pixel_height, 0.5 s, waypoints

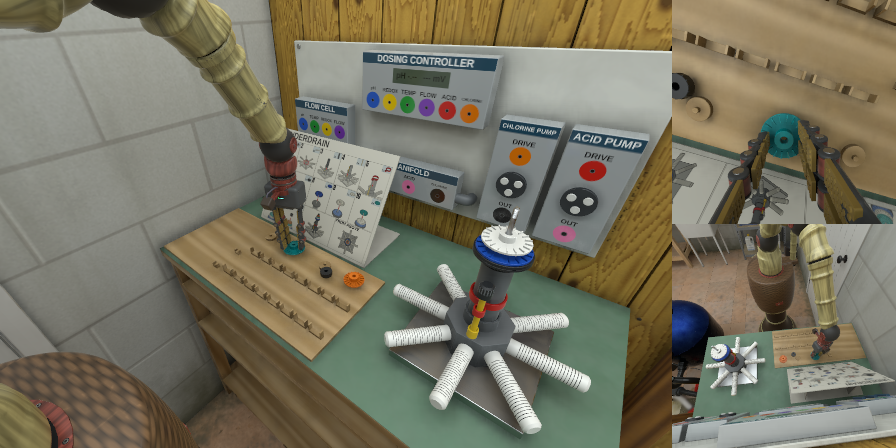R -137 526 704, 1 100 1, -94 1 33, 36. Base. Camera 571, -2 56 83, 100 3 0

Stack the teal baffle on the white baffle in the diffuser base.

R292240045501501501478 B500500500
